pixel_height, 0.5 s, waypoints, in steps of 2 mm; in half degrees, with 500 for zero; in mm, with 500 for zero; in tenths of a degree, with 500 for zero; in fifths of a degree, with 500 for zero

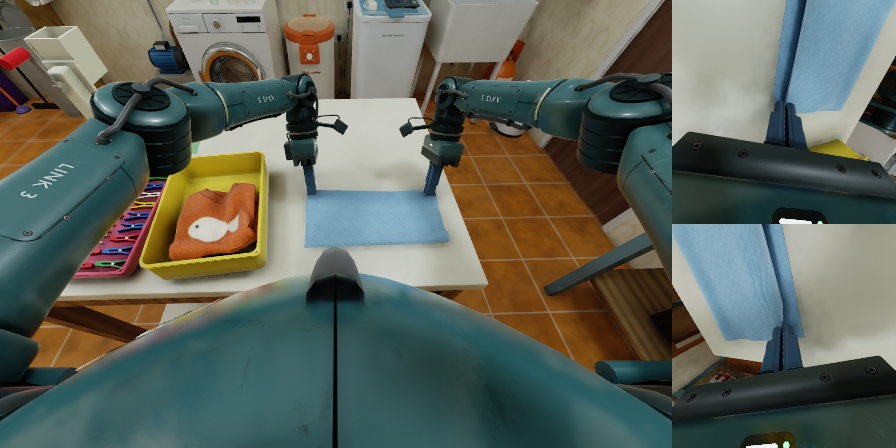R 229 456 421, -7 89 -44, -1 44 90, 2. L -59 449 418, 9 90 -43, 1 -43 -90, 2. Base. Head 0 55. Camera 1357, 0 82 57, 100 0 0

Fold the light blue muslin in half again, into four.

R428187450499499500498 L310187453500500500499 B500500500 E500500
